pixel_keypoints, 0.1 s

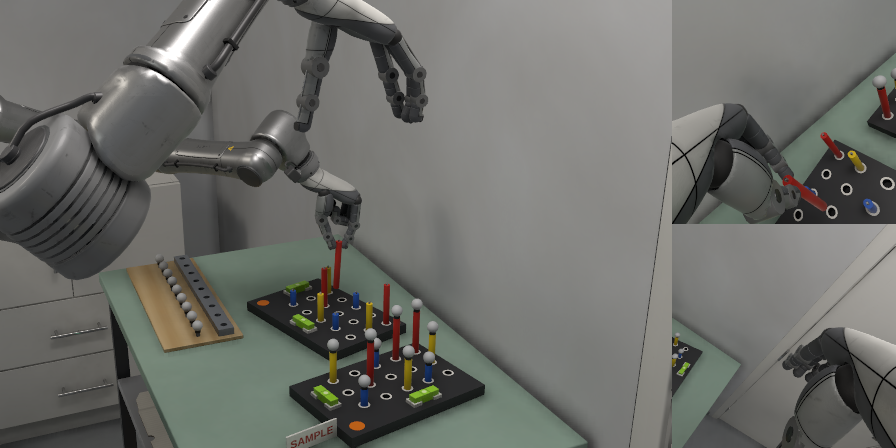R 19 -120 960, 0 94 35, 92 -14 37, 104, tips 9 -10 133, 25 112 135, 7 113 135, -11 113 131. L 5 33 1657, -1 94 35, -96 9 -26, 0, tips 17 -39 134, 18 -62 135, 7 -48 68, -11 -46 60. Base. Camera 792, 0 -93 -36

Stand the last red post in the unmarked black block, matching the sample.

R517164500 L527450505522541505533540505t501486495i502513495r500500501 B500500500
